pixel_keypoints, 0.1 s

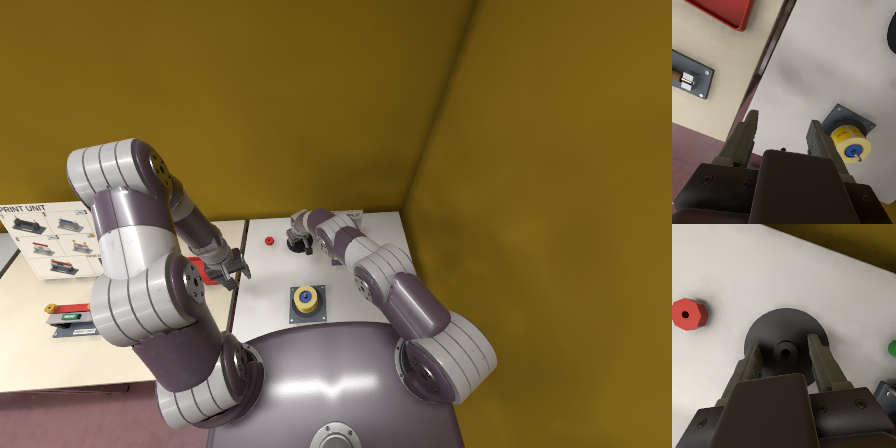R -154 61 1039, -19 32 93, 83 -46 33, 58. L -308 165 770, 0 57 82, 93 -30 21, 62. Base. Camera 905, 0 -58 -82

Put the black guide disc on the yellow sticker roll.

R464508500454527500470514500 L386552500 B500500500
